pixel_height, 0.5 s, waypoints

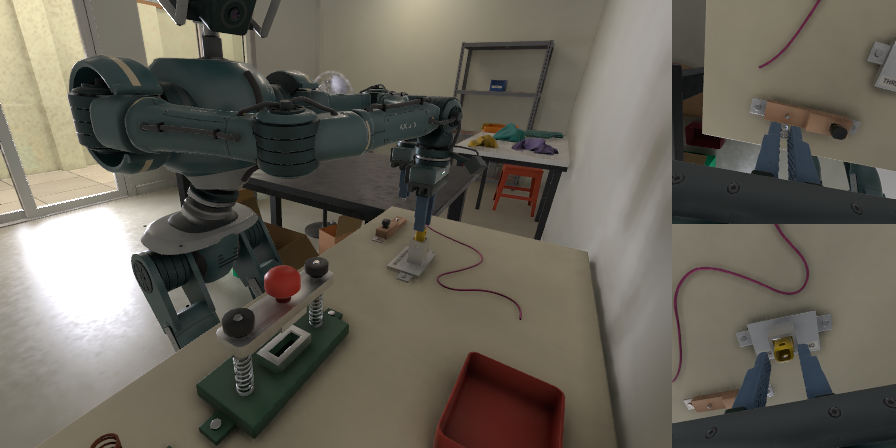R 186 255 616, 0 100 0, -52 0 -85, 32. L 191 260 829, 0 100 -1, -54 0 -84, 10. Base. Camera 356, 1 40 92, 100 -3 0

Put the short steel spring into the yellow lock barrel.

R416223113508475483490 L407195099501500500499 B500500500
